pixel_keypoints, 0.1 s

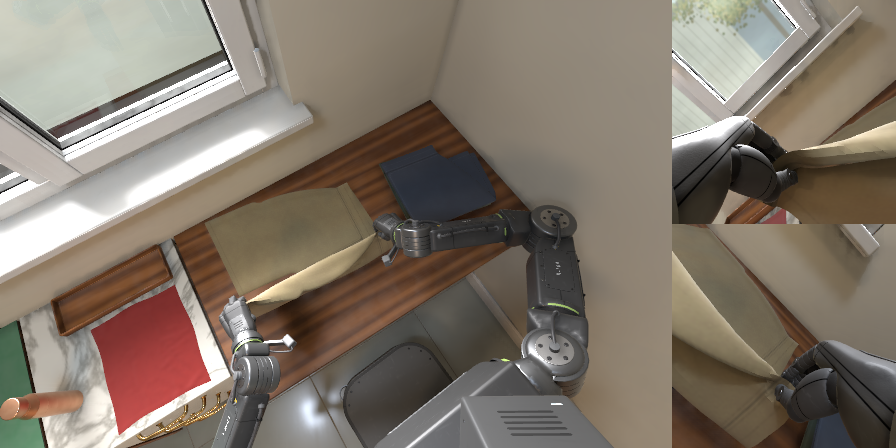R 132 33 1007, 5 36 93, -56 -76 33, 0, tips 16 46 98, 16 55 106, 4 47 103, -11 46 102, -23 48 92. L -216 196 837, -17 0 99, 48 87 8, 0, tips 13 -36 103, 17 -48 106, 3 -47 105, -11 -41 102, -23 -43 92. Base. Camera 1068, -5 -37 -93

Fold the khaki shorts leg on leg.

R547491503546519502542511502t502517489i500476491m500495497r500500500l500500500 L403640503411626502406615503t504469481i499523489m501510495r500501500l500499500 B532499500
